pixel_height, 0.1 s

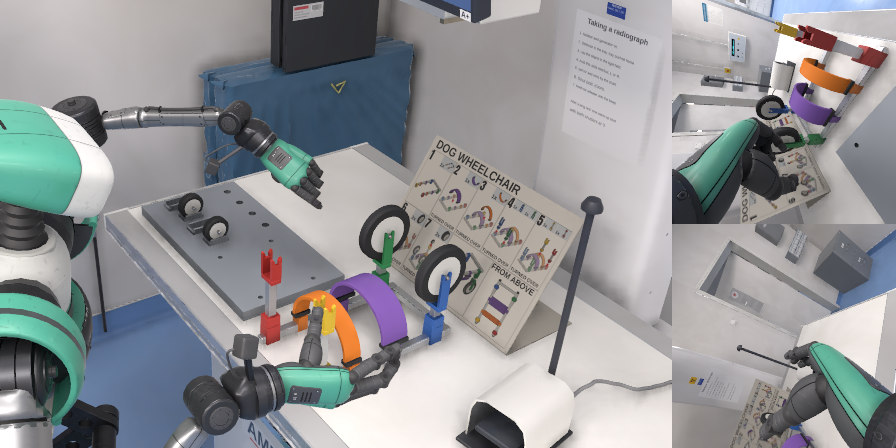R 64 722 896, 42 -11 90, 89 21 -39, 96, tips 15 -12 123, 21 106 124, 4 106 125, -13 107 122, -28 104 102. L -7 854 1485, 52 78 34, -58 2 82, 23, tips 14 -20 125, 15 -73 125, 6 -43 74, -10 -40 66, -21 -39 59. Base. Camera 1066, 3 52 85, 100 -5 0

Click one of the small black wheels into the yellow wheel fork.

R354333344 L285199197500500502499t500500500i500501500m500500500r500500500l500500500 B500500500
